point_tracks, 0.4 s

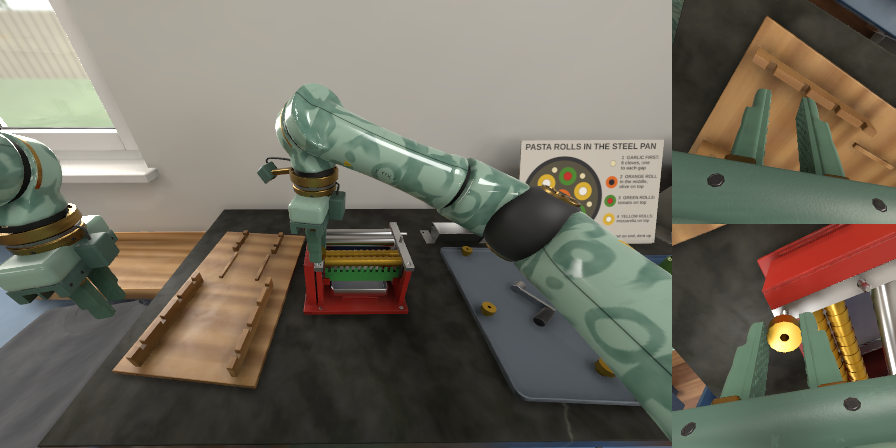R -32 46 404, -1 82 57, 18 -56 81, 25. L -345 118 339, -1 83 56, -27 -54 79, 22. Base. Head -1 34. Camera 1349, 0 -82 -57
0: (314.0, 187.8, 0.336)
1: (313.8, 257.1, 0.386)
2: (320.0, 240.9, 0.422)
10: (51.8, 238.2, 0.272)
11: (114.4, 289.9, 0.356)
12: (99.6, 312.4, 0.323)
base: (0.000, 0.000, 0.000)
head: (-0.011, 0.600)

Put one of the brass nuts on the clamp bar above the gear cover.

0: (314.1, 189.6, 0.337)
1: (315.8, 253.6, 0.397)
2: (318.4, 246.3, 0.413)
10: (52.4, 238.1, 0.272)
11: (114.7, 289.9, 0.356)
12: (100.0, 312.3, 0.323)
